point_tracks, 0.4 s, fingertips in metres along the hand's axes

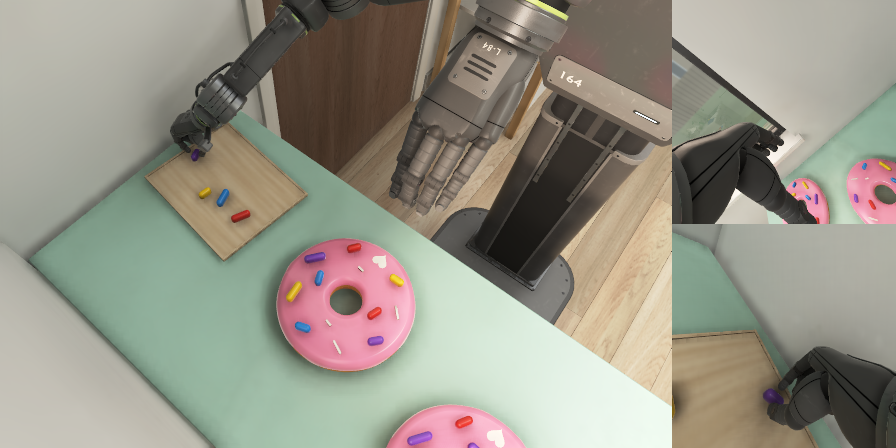R -302 -156 1070, 0 49 87, -95 -29 16, 10, tips 13 24 104, 13 55 105, 5 36 62, -8 34 55, -18 33 50. L 87 -61 447, 0 49 87, 63 -67 38, 81, tips 13 10 103, 18 -89 104, 3 -90 105, -11 -90 102, -24 -88 86. Base. Camera 1683, 1 -49 -87
0: (178.1, 111.1, 0.966)
1: (199.6, 151.5, 1.068)
2: (187.0, 147.8, 1.073)
3 thumb: (0.013, 0.024, 0.104)
4 index: (0.013, 0.055, 0.105)
5 middle: (0.005, 0.036, 0.062)
6 ring: (-0.008, 0.034, 0.055)
7 little: (-0.018, 0.033, 0.050)
10: (463.9, 47.2, 0.342)
11: (463.6, 120.8, 0.466)
12: (400.2, 191.3, 0.428)
13 thumb: (0.013, 0.010, 0.103)
14 index: (0.018, -0.089, 0.104)
15 middle: (0.003, -0.090, 0.105)
16 ring: (-0.011, -0.090, 0.102)
17 little: (-0.024, -0.088, 0.086)
base: (0.000, 0.000, 0.000)

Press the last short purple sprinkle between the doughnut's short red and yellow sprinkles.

0: (179.6, 112.8, 0.970)
1: (198.6, 152.5, 1.073)
2: (189.7, 149.8, 1.076)
3 thumb: (0.013, 0.029, 0.104)
4 index: (0.014, 0.048, 0.105)
10: (464.4, 46.8, 0.342)
11: (464.0, 120.5, 0.466)
12: (400.6, 190.9, 0.428)
